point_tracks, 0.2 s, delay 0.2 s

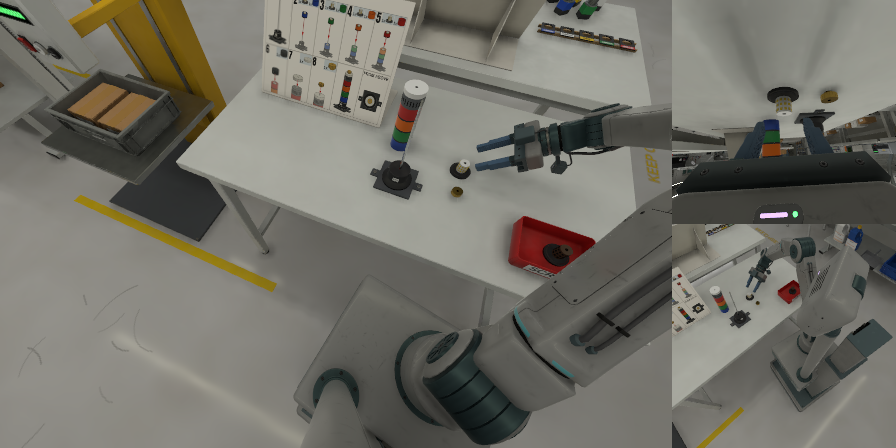R 374 -171 669, -73 9 67, -29 85 -43, 54. Base. Head 33 63. Camera 1364, 0 -46 -89
0: (540.0, 141.9, 0.588)
1: (481.5, 145.5, 0.685)
2: (480.2, 167.2, 0.652)
base: (0.000, 0.000, 0.000)
head: (0.575, 1.097)

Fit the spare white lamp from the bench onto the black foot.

0: (528.4, 147.2, 0.606)
1: (473.0, 149.9, 0.703)
2: (471.3, 171.2, 0.671)
